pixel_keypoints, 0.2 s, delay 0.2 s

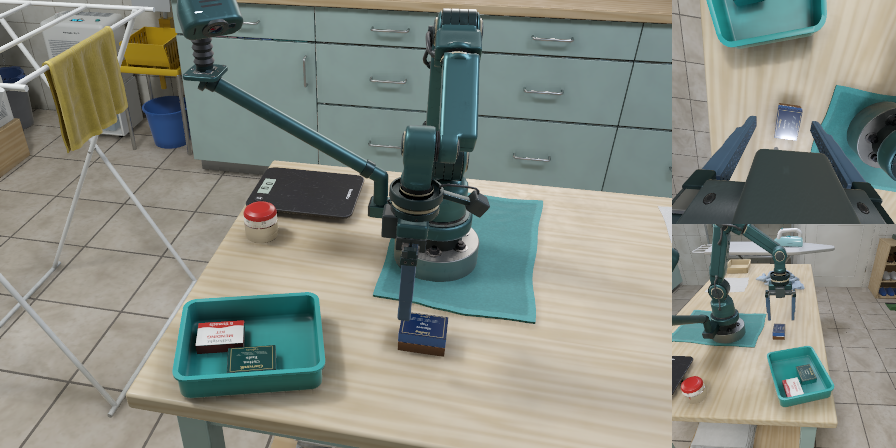R 102 96 930, -1 84 55, 16 -54 83, 80. Camera 700, -1 -83 -55

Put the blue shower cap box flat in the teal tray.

R594515523586650521592583522
